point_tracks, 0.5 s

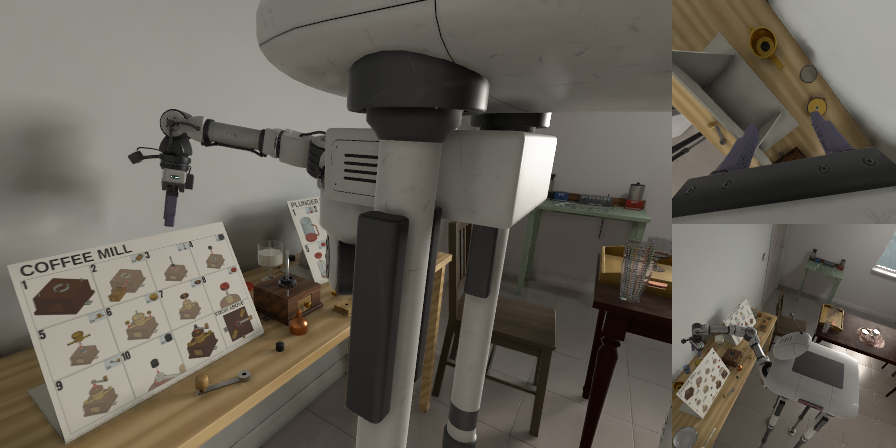R -408 -15 871, -18 97 15, -44 -22 87, 73. Base. Camera 490, 3 -97 -24
0: (173.3, 167.9, 0.853)
1: (168.7, 220.9, 0.831)
2: (167.3, 213.1, 0.912)
base: (0.000, 0.000, 0.000)

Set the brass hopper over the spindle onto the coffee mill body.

0: (125.2, 202.5, 0.816)
1: (126.0, 260.2, 0.790)
2: (124.2, 246.4, 0.886)
